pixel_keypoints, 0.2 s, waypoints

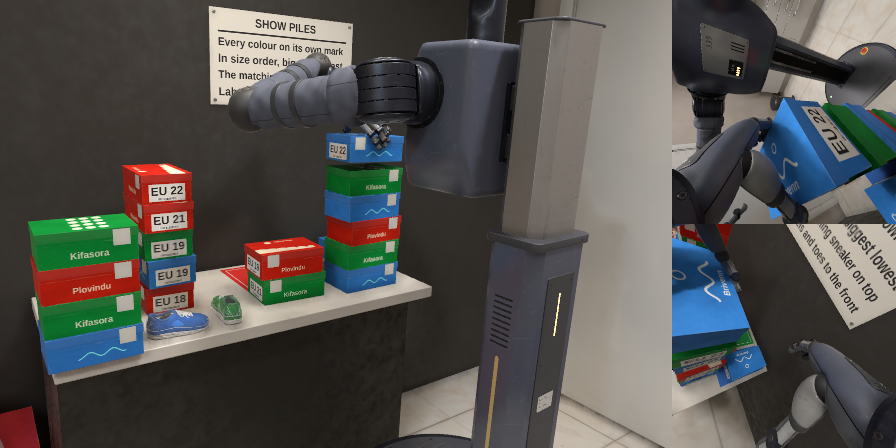R 201 -269 1559, 4 96 27, -94 -6 35, 96, tips 15 -25 115, 21 119 116, 4 120 117, -12 120 113, -28 116 93. L 75 -216 1402, 35 72 59, -61 -30 73, 96, tips 13 17 120, 22 -108 121, 5 -107 124, -12 -107 122, -28 -103 103. Base. Camera 508, 4 -97 -23

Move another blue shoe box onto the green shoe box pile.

R568296499t500500500i500500500r500500500l500500500 L513319503516371501542383505t496493501i500504502m500509502r500506502l500499500 B500500500
